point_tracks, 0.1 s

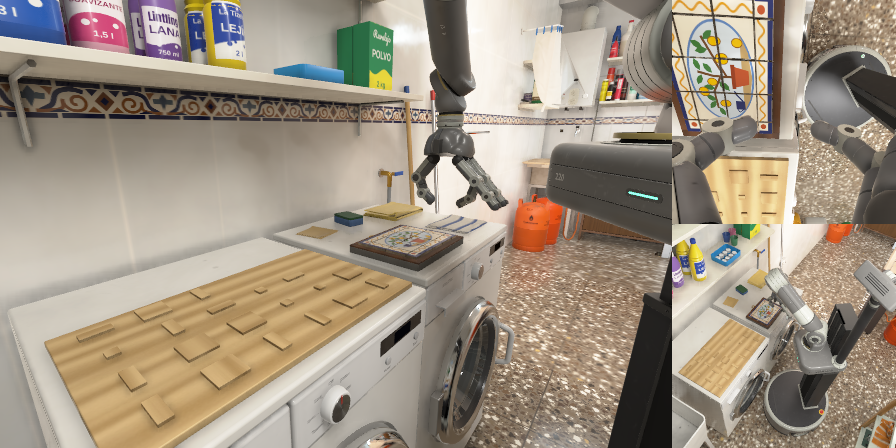R 268 -54 836, 2 96 26, 75 16 -65, 55, tips 0 -40 164, 30 123 159, 0 38 166, -30 125 156. Base. Camera 324, -1 -96 -27
0: (447.3, 151.0, 0.805)
1: (430.0, 199.1, 0.860)
2: (459.0, 202.7, 0.812)
3: (0.000, -0.040, 0.164)
4: (0.030, 0.123, 0.159)
5: (0.000, 0.038, 0.166)
6: (-0.030, 0.125, 0.156)
base: (0.000, 0.000, 0.000)

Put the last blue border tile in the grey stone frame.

0: (447.2, 150.1, 0.805)
1: (429.9, 198.4, 0.860)
2: (459.5, 201.8, 0.811)
3: (0.000, -0.041, 0.164)
4: (0.030, 0.125, 0.156)
6: (-0.030, 0.125, 0.157)
